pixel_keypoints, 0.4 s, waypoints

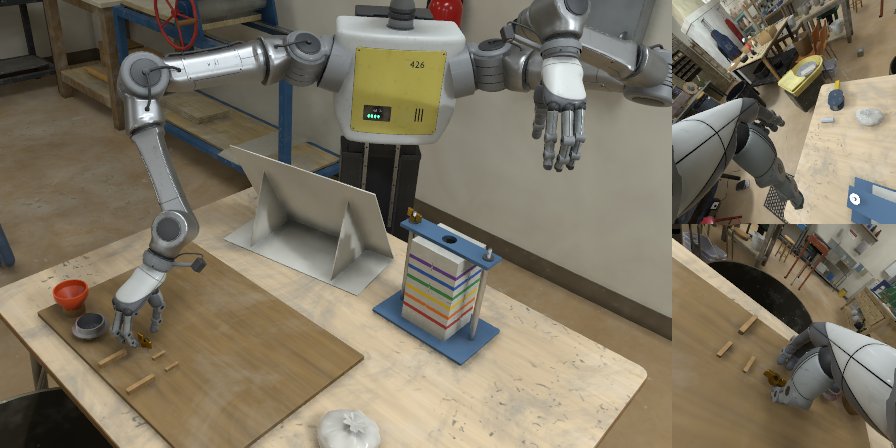R -402 228 1322, -5 85 53, -68 36 -64, 36, tips 14 24 134, 25 77 135, 6 77 135, -11 44 71. L 356 -133 1091, -5 85 53, -2 -53 85, 104, tips 9 10 133, 25 -112 135, 6 -113 135, -11 -113 131. Base. Camera 953, 6 -85 -52

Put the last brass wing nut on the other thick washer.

R302602507320661506297680506t500500500i500499501m500500500r500500500 L721282500 B500500500
